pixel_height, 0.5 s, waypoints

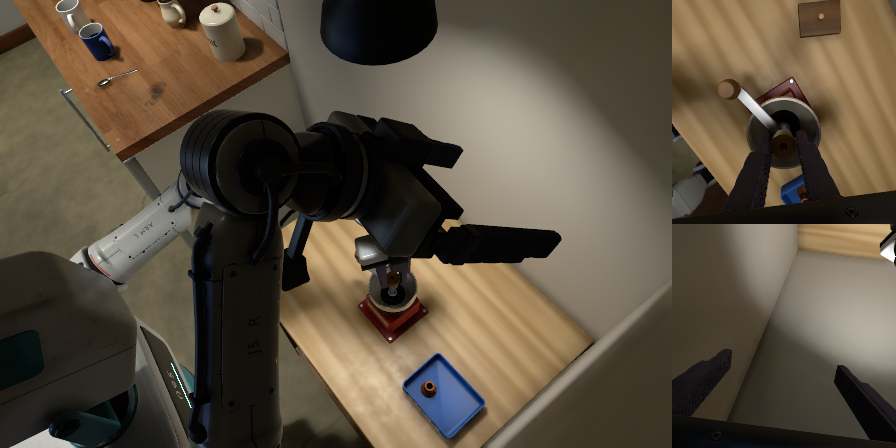R 107 392 258, 74 62 26, -46 18 87, 128. L 23 913 411, 0 100 0, 97 0 24, 31. Base. Camera 1092, -9 85 51, 99 10 0

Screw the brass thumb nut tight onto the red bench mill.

R490195699 L392277179500518500469 B500500500
